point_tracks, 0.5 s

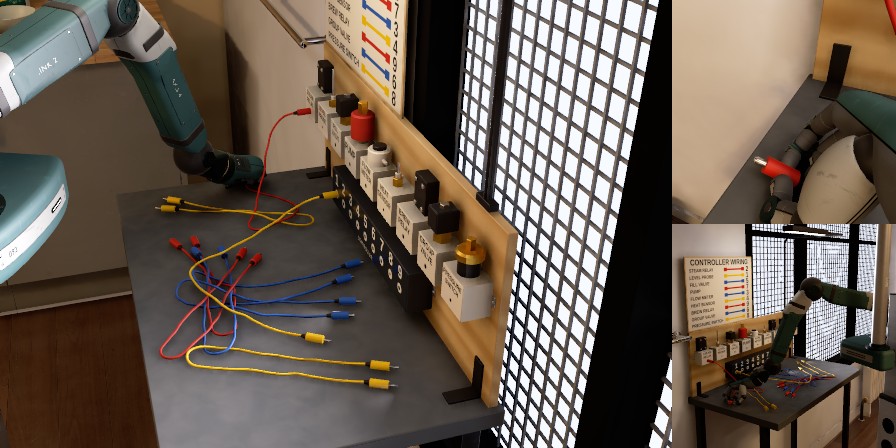R -200 -85 1772, -18 39 90, 94 -20 27, 0, tips 17 36 104, 19 57 107, 7 45 62. Base. Camera 808, 0 -87 -50
0: (245.9, 157.5, 1.664)
1: (236.8, 184.2, 1.769)
2: (245.9, 182.4, 1.775)
3: (0.017, 0.036, 0.104)
4: (0.019, 0.057, 0.107)
5: (0.007, 0.045, 0.062)
base: (0.000, 0.000, 0.000)

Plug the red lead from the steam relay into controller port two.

0: (245.3, 159.4, 1.665)
1: (234.7, 186.3, 1.770)
2: (246.6, 183.9, 1.777)
3: (0.017, 0.031, 0.105)
4: (0.018, 0.062, 0.106)
